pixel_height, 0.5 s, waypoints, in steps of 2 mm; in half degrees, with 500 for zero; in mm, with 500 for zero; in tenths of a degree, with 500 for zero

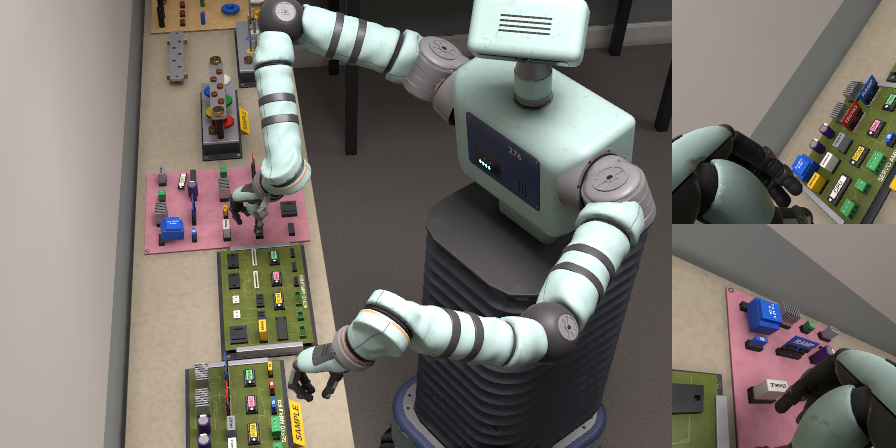R -174 1293 1431, 1 100 0, -80 1 60, 20, tips 12 16 104, 13 61 105, 5 36 62. L -25 1135 893, 0 100 0, 99 0 -14, 10, tips 13 -28 105, 18 -51 105, 4 -51 106. Base. Camera 2160, 0 67 74, 100 0 0

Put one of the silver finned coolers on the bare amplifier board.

R226183432500429501501t500500500i500500500m500500501 L317390512500500500499i500500501m500500500 B500500500
